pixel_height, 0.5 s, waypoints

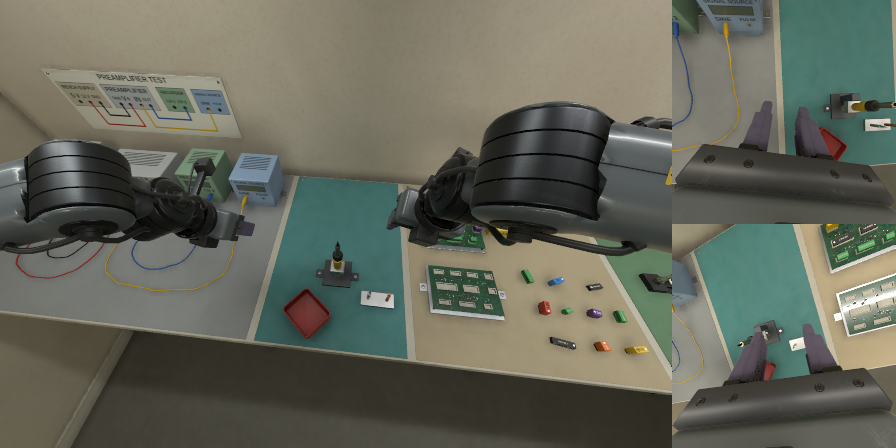R 135 383 269, -6 91 42, 96 17 -23, 48. L -207 432 302, 15 87 47, 95 0 -31, 32. Camera 665, 0 81 58, 100 0 0

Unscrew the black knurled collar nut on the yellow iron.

R373230252482612523500 L239226232500500500500
